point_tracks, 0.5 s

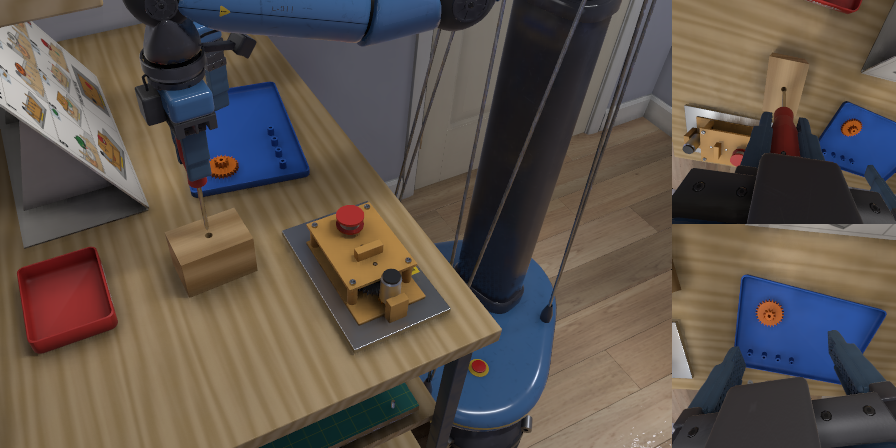R -211 -215 1002, 0 70 72, -66 -54 53, 94. L -178 -79 800, -1 70 72, -48 -63 61, 27. Base. Camera 723, 0 -70 -72
0: (187.1, 13.2, 0.916)
1: (220.2, 101.0, 0.972)
2: (180.3, 69.7, 1.032)
10: (175.9, 76.6, 0.714)
11: (185.9, 149.1, 0.815)
12: (199.0, 170.5, 0.786)
base: (0.000, 0.000, 0.000)

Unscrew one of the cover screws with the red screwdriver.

0: (187.0, 13.3, 0.916)
1: (220.2, 101.2, 0.972)
2: (180.2, 69.8, 1.032)
10: (175.1, 73.7, 0.712)
11: (189.0, 152.7, 0.804)
12: (194.7, 161.9, 0.791)
base: (-0.004, 0.001, 0.024)
